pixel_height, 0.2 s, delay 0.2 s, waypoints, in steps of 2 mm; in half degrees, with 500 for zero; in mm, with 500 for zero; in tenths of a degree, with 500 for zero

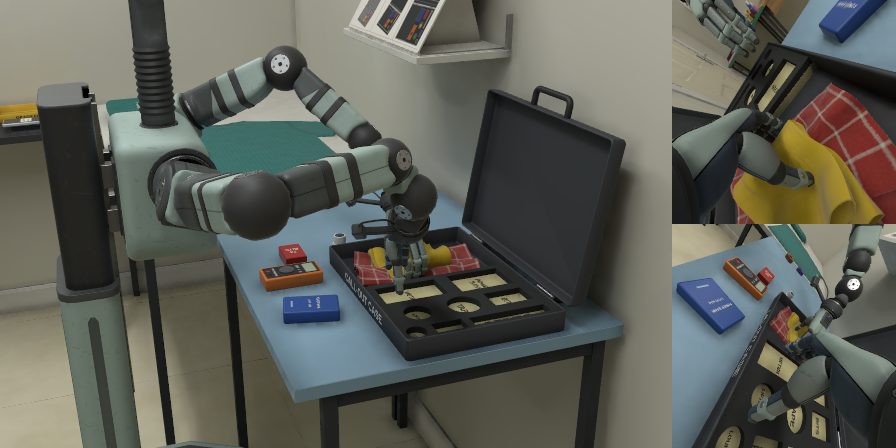R 86 585 1233, -1 100 0, -7 0 100, 81, tips 12 -11 103, 17 87 105, 4 89 105, -10 90 102. L 114 664 1438, 3 100 1, -32 0 95, 66, tips 12 0 105, 17 -79 105, 3 -79 105, -11 -79 102. Base. Camera 1484, -1 37 93, 100 2 0

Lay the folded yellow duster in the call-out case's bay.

R394275449t500500500i500501499m499500500r500500500 L401266411499500500496t501497501i500500500m500500501r500500500 B500500500
